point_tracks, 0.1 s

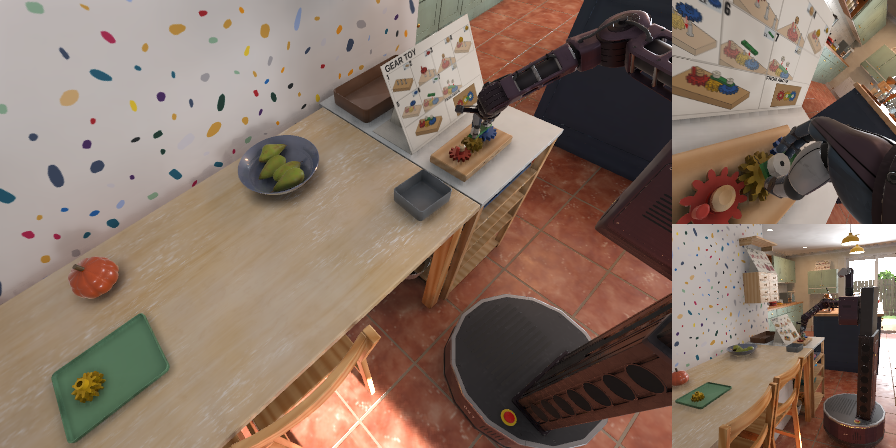R 436 -293 1035, 10 59 80, 31 -78 54, 32, tips 13 17 105, 20 61 105, 5 62 105, -8 34 55, -18 33 50. Base. Camera 809, -11 -58 -81
0: (484.7, 94.7, 0.939)
1: (473.9, 134.6, 1.021)
2: (475.3, 124.1, 1.049)
3: (0.013, 0.017, 0.105)
4: (0.020, 0.061, 0.105)
5: (0.005, 0.062, 0.105)
6: (-0.008, 0.034, 0.055)
7: (-0.018, 0.033, 0.050)
base: (0.000, 0.000, 0.000)

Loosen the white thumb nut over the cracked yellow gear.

0: (484.6, 93.7, 0.936)
1: (471.6, 132.0, 1.025)
2: (477.8, 124.4, 1.042)
3: (0.012, 0.023, 0.105)
4: (0.020, 0.056, 0.105)
5: (0.006, 0.057, 0.105)
6: (-0.008, 0.034, 0.056)
7: (-0.017, 0.033, 0.050)
